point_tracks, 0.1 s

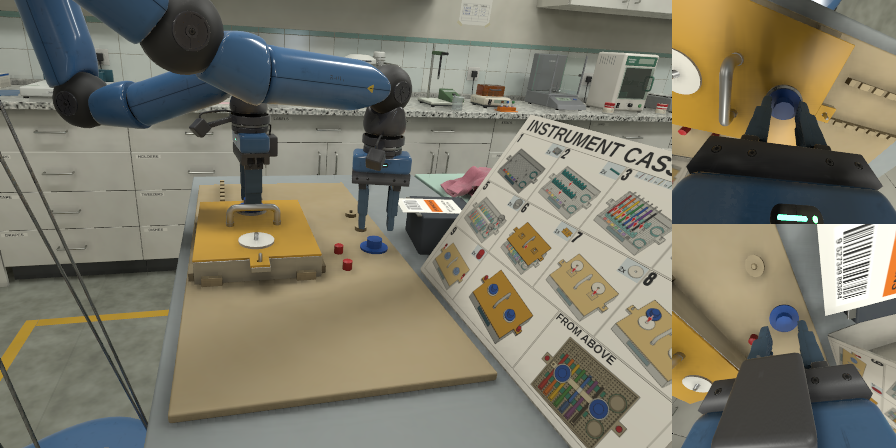R 71 -5 793, -5 93 38, 100 6 -1, 38. L -157 -50 833, -6 92 38, -35 -38 86, 35. Base. Camera 355, 6 -92 -38
0: (381.1, 153.1, 0.748)
1: (358.5, 219.2, 0.794)
2: (391.7, 221.2, 0.793)
10: (249.2, 131.0, 0.787)
11: (247.5, 191.3, 0.856)
12: (253.0, 200.9, 0.809)
base: (0.000, 0.000, 0.000)

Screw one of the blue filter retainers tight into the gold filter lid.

0: (381.2, 153.1, 0.748)
1: (358.5, 219.2, 0.794)
2: (391.7, 221.2, 0.793)
10: (249.0, 131.2, 0.787)
11: (241.3, 192.5, 0.849)
12: (259.8, 200.1, 0.816)
